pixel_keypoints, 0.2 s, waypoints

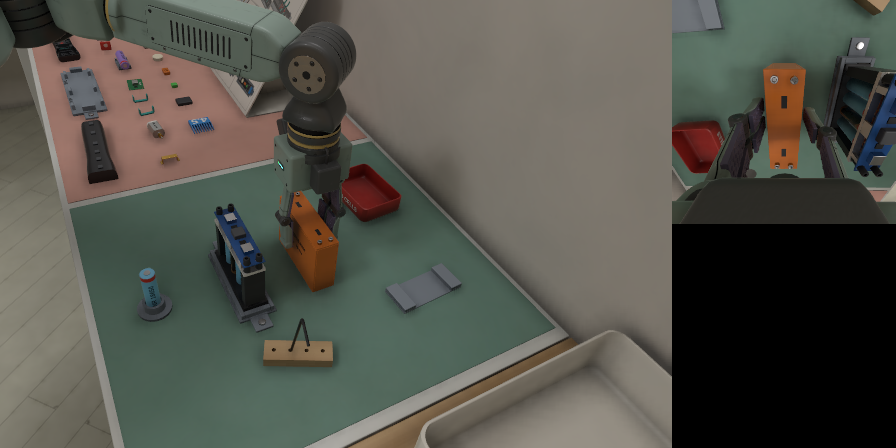R -40 7 719, -9 74 67, -88 26 -40, 50. Base. Camera 551, 9 -74 -66

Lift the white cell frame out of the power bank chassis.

R476356454493462458449480459 B500500500
